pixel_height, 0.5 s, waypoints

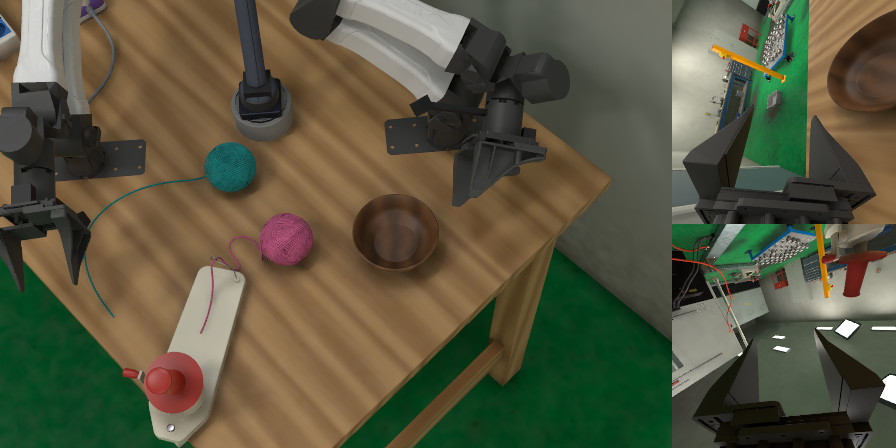R -486 1300 619, 10 17 -98, 99 -8 8, 75. L 109 1310 745, -15 30 -94, -24 91 33, 75. Camera 1442, -5 88 47, 100 6 0

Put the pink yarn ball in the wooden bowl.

L435188141493530436500
